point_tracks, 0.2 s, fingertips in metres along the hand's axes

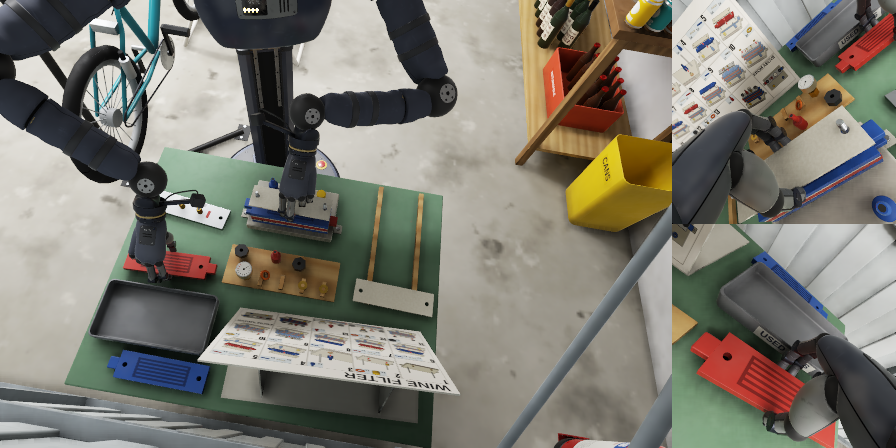R -392 90 956, -7 44 90, -11 89 -44, 50, tips 15 14 124, 24 79 125, 6 79 125, -10 40 61, -21 40 55. L -104 -51 955, -7 44 89, 17 -88 45, 50, tips 15 -14 125, 24 -79 125, 6 -79 125, -10 -43 56, -22 -41 51. Camera 1751, 8 -43 -90
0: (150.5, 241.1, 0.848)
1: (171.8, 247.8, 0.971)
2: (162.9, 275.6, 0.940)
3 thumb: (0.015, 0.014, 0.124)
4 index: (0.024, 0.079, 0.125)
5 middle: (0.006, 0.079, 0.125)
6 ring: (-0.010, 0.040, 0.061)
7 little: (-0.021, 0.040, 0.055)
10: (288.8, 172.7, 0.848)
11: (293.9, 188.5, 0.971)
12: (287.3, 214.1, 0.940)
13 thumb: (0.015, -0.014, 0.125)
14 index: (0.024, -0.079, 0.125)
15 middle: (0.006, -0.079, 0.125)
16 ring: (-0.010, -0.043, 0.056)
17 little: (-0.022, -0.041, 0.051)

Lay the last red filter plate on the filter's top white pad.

0: (148.7, 239.1, 0.838)
1: (169.6, 248.9, 0.958)
2: (162.4, 271.2, 0.934)
3 thumb: (0.017, 0.045, 0.117)
4 index: (0.023, 0.063, 0.122)
5 middle: (0.005, 0.063, 0.121)
6 ring: (-0.010, 0.040, 0.059)
7 little: (-0.020, 0.040, 0.055)
10: (289.3, 174.0, 0.854)
11: (293.6, 192.3, 0.973)
12: (288.4, 212.3, 0.949)
13 thumb: (0.017, -0.046, 0.117)
14 index: (0.022, -0.064, 0.123)
15 middle: (0.005, -0.063, 0.121)
17 little: (-0.021, -0.040, 0.052)
